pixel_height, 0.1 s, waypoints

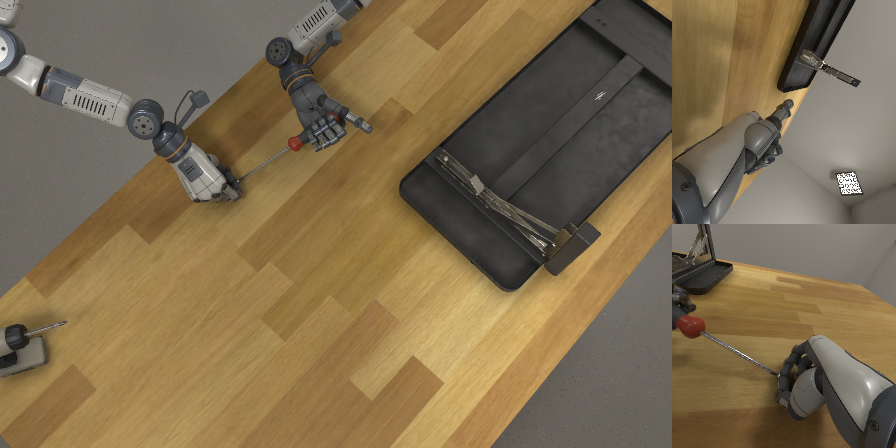R -235 1202 502, 42 90 12, 42 -7 -91, 0, tips 18 37 106, 20 52 108, 7 45 64, -10 42 57, -22 41 52. L -36 1084 545, 17 -52 -84, -52 -77 37, 0, tips 66 -95 80, 22 -36 65, 5 -33 66, -12 -32 66, -28 -38 70. Camera 1205, -3 94 33, 100 3 0

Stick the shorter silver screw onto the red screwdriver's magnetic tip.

R235185003500501501501t500495501i500504500m500500500r500499501l500500500 L334137121501500500500t498499500i500497494m500496493r501499496l500499499
